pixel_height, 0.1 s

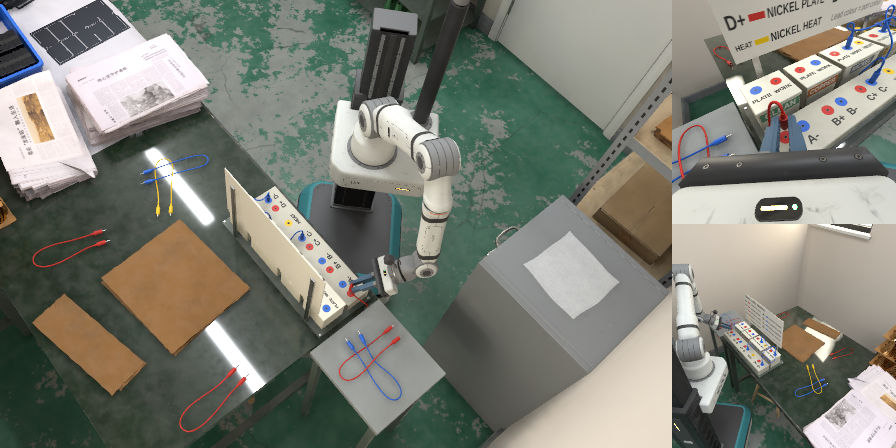R 244 1788 798, -85 50 -15, -17 0 99, 11. Base. Camera 1888, 9 87 49, 99 -10 0

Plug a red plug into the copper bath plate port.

R354285100500500500489 B500500500
